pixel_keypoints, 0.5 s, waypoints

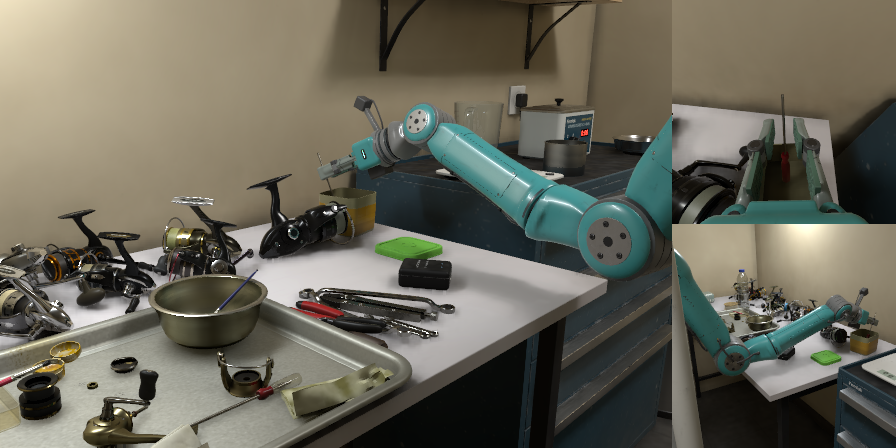R -10 -104 1244, -74 26 62, 58 -21 79, 24. Camera 327, 0 -97 -25

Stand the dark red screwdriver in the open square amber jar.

R573349457508387446533380473
